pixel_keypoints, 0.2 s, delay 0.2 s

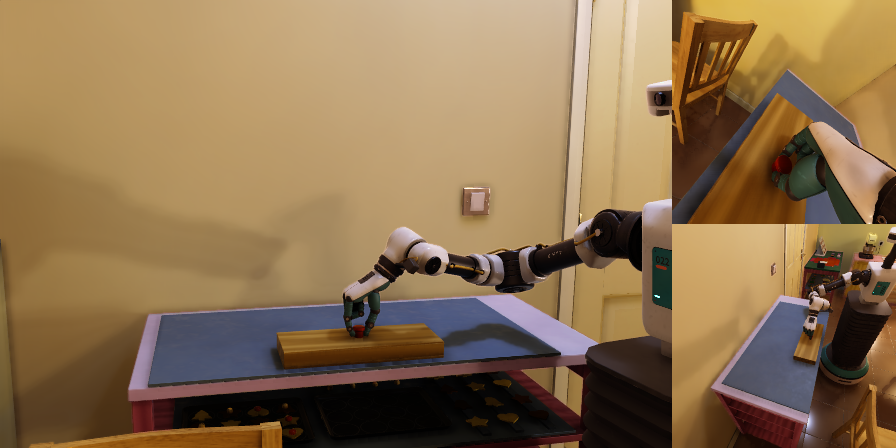R 54 244 1462, -5 99 14, -98 -2 -20, 5, tips 16 33 124, 17 63 125, 7 45 63, -10 43 56, -22 42 51. Base. Camera 532, 0 -99 -16

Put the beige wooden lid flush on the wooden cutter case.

R525585500527660500519660501t503526490i503473488m500500500r500500500l501499500 B500500500
